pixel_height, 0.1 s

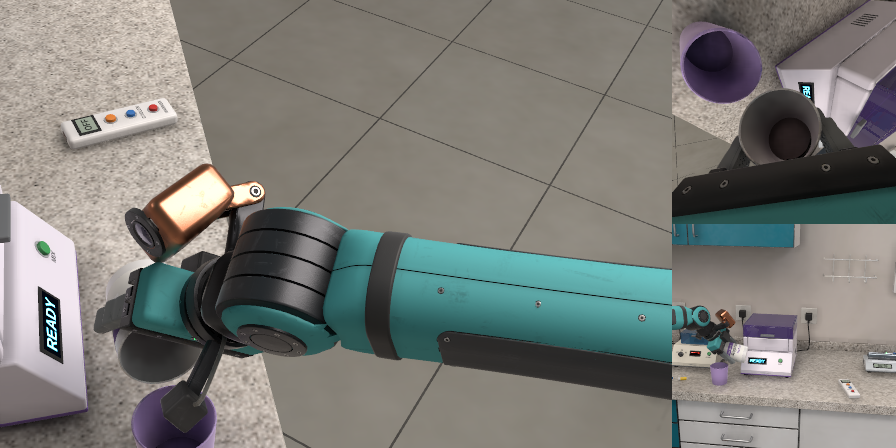R -121 592 481, -54 74 39, -84 -51 -19, 70. Camera 719, 5 68 73, 100 -7 0

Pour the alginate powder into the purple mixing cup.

R152337122523500509490
